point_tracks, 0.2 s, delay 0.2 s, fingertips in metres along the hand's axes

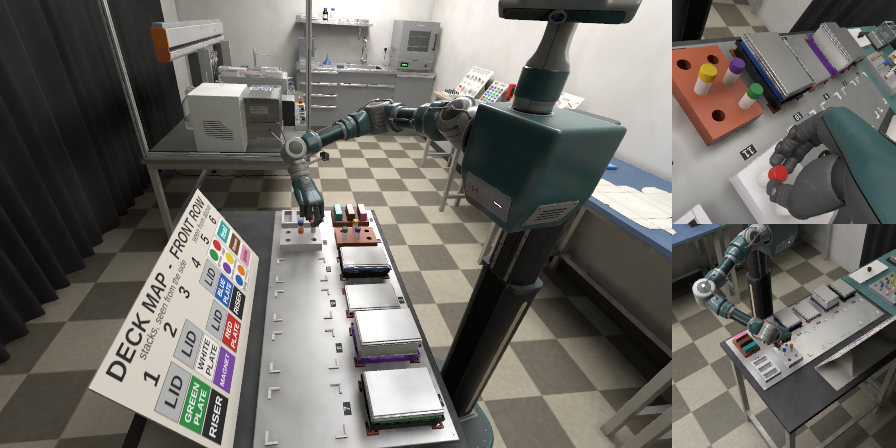R -72 -11 997, -5 83 55, 52 49 -70, 11, tips 15 33 124, 24 59 125, 6 60 125, -10 40 66, -21 40 59. Base. Camera 613, 5 -83 -55
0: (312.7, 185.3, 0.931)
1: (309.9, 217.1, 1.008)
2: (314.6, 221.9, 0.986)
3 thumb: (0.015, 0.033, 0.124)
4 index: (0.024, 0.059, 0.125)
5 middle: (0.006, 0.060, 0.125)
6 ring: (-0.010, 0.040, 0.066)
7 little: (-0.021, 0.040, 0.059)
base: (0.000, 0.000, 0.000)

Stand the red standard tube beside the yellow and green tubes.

0: (312.7, 182.8, 0.927)
1: (310.8, 215.8, 0.999)
2: (313.8, 218.9, 0.985)
3 thumb: (0.016, 0.042, 0.121)
4 index: (0.023, 0.056, 0.124)
5 middle: (0.006, 0.057, 0.123)
6 ring: (-0.010, 0.040, 0.061)
7 little: (-0.020, 0.040, 0.056)
